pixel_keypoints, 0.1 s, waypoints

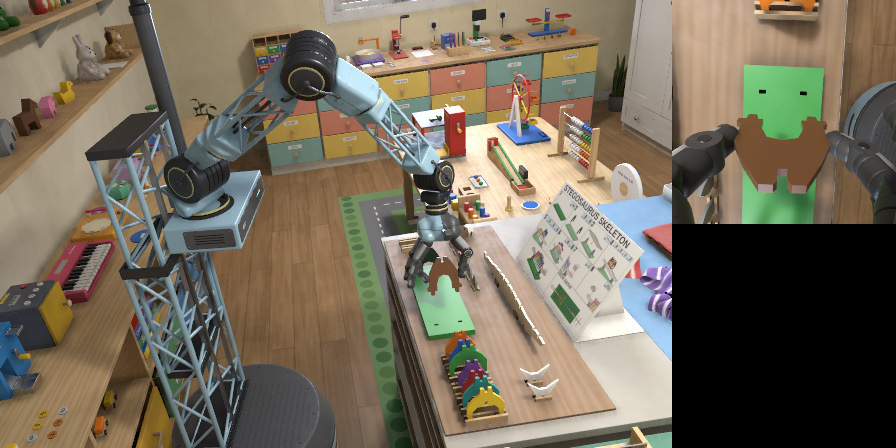R 296 136 1539, 14 96 26, -99 14 1, 75, tips 0 -52 176, 30 94 176, 0 46 178, -30 95 177. Camera 1071, -12 -87 -48

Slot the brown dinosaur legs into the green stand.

R604535499622592502593598502t500521497i500500500m500468493r500500500
